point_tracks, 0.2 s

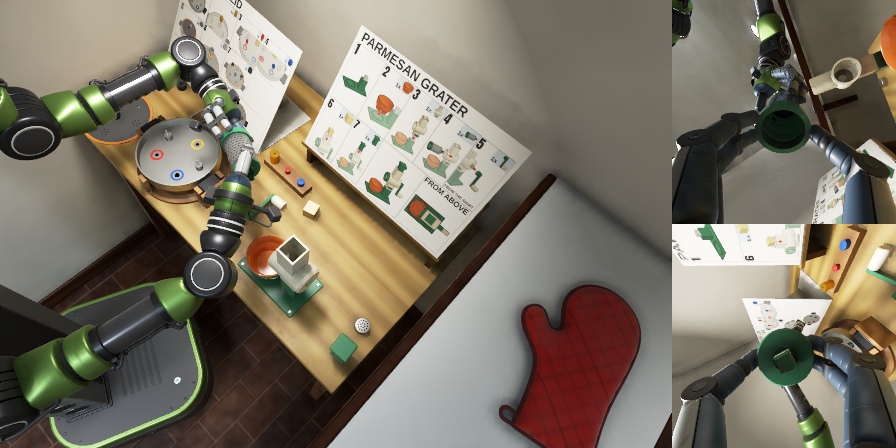R -174 -115 805, 0 -66 75, -35 71 62, 45, tips 0 -30 145, 12 31 146, -12 31 146. L -202 -171 854, 38 72 -58, 48 39 79, 52, tips 0 35 145, 12 -35 146, -12 -34 147. Camera 961, 10 -43 -90
0: (231.8, 201.7, 0.715)
1: (247.0, 148.4, 0.785)
2: (239.6, 175.5, 0.825)
3: (0.000, -0.030, 0.145)
4: (0.012, 0.031, 0.146)
5: (-0.012, 0.031, 0.146)
10: (221.0, 104.6, 0.924)
11: (245.9, 147.2, 0.883)
12: (221.8, 127.7, 0.826)
13: (0.000, 0.035, 0.145)
14: (0.012, -0.035, 0.146)
15: (-0.012, -0.034, 0.147)

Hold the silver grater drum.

0: (231.7, 201.6, 0.715)
1: (246.1, 151.7, 0.790)
2: (240.4, 172.3, 0.820)
3: (0.000, -0.011, 0.139)
4: (0.012, 0.014, 0.142)
5: (-0.012, 0.015, 0.142)
10: (221.0, 104.6, 0.924)
11: (243.3, 145.1, 0.876)
12: (224.7, 130.0, 0.832)
13: (0.000, 0.000, 0.131)
14: (0.012, -0.007, 0.138)
15: (-0.012, -0.006, 0.139)
